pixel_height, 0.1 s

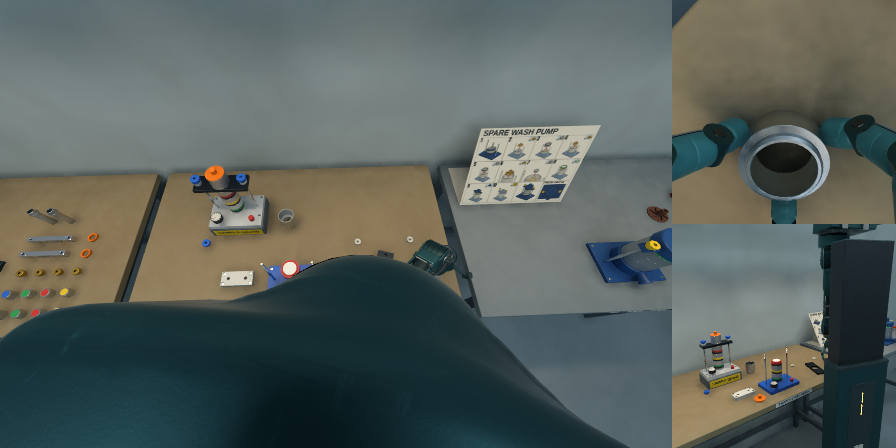R 328 873 258, 0 100 0, -92 0 -38, 55, tips 0 -35 153, 31 18 153, -31 18 153. Base. Camera 892, 0 89 45, 100 0 0

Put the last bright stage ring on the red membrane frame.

R427268019500500500483t500508498i491495497m508495497 B500500500
